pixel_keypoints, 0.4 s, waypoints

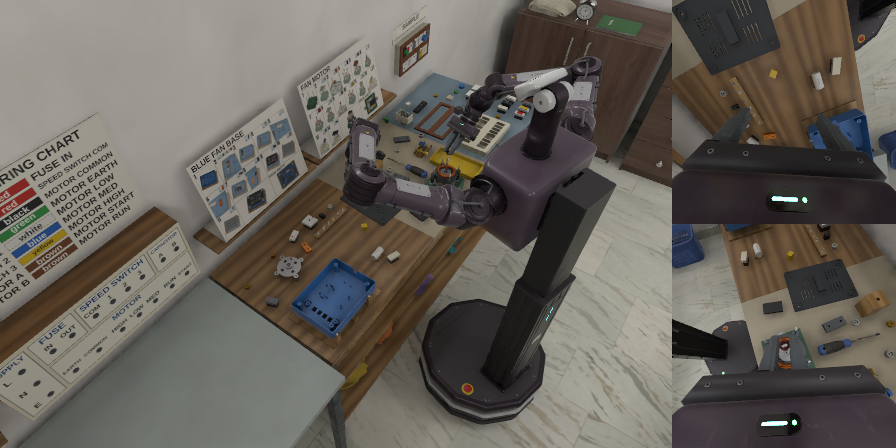R 429 -279 1831, -47 81 35, -60 -58 55, 14. L 79 -99 1671, 6 65 76, 37 69 -62, 96. Base. Camera 1440, -6 -65 -76

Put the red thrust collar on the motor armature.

R629350505614394507609391502 L521418500 B500500500
